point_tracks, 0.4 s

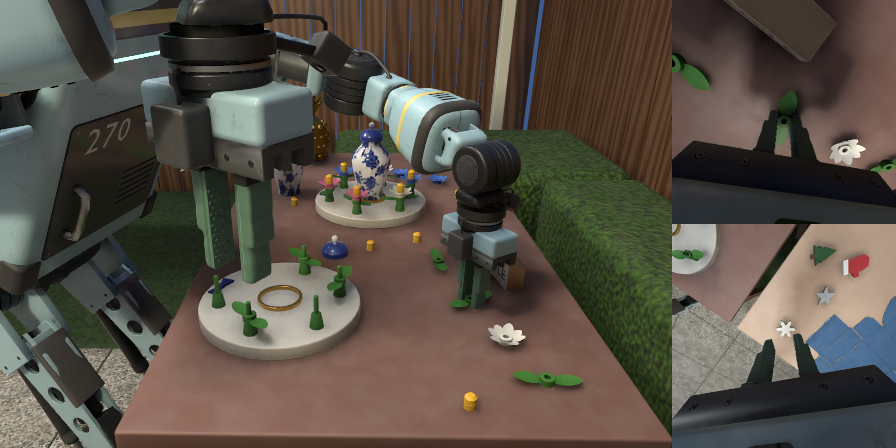R -70 22 395, 1 92 40, 79 24 -57, 27. L 209 111 855, 0 92 40, 50 35 -80, 18. Base. Camera 461, -1 -92 -40
0: (221.5, 83.6, 0.347)
1: (214.6, 245.7, 0.408)
2: (259.9, 263.7, 0.382)
10: (478.5, 223.4, 0.807)
11: (479.1, 300.2, 0.840)
12: (462.1, 289.1, 0.870)
base: (0.000, 0.000, 0.000)

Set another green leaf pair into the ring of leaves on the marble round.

10: (474.4, 210.9, 0.801)
11: (474.0, 288.1, 0.835)
12: (459.2, 278.6, 0.862)
